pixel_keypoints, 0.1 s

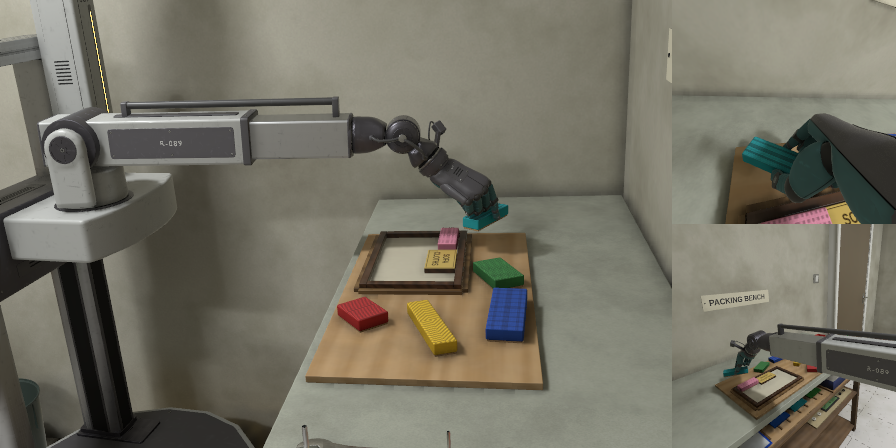R 295 -26 1517, 37 69 62, 74 18 -64, 7, tips 15 34 122, 15 81 123, 7 32 71, -8 29 65, -17 31 56. Base. Camera 575, -8 -94 -32

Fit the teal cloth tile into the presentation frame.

R612413508627477503635480505t502520492i502480499m500500500r500500499l500500501 B500500500
